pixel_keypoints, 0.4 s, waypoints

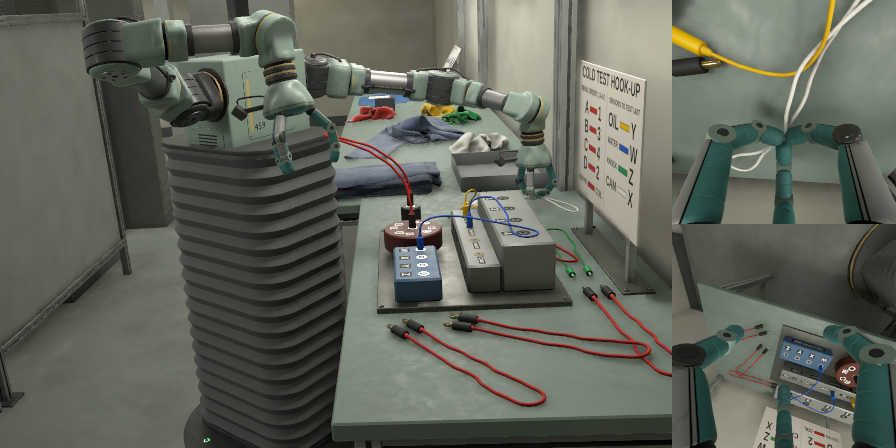R -62 -113 1299, 24 97 9, 37 -18 91, 100, tips 0 -58 147, 50 29 147, -50 29 146. L 529 -68 1872, 13 94 30, -54 -19 82, 2, tips 0 9 132, 8 -5 131, -8 -4 131. Base. Camera 561, -8 -95 -29

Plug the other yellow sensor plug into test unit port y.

R450312500451412498478402502t500500500i500500500m500500500 L671313508685373508689373511t500495497i493504495m508504495 B500500500
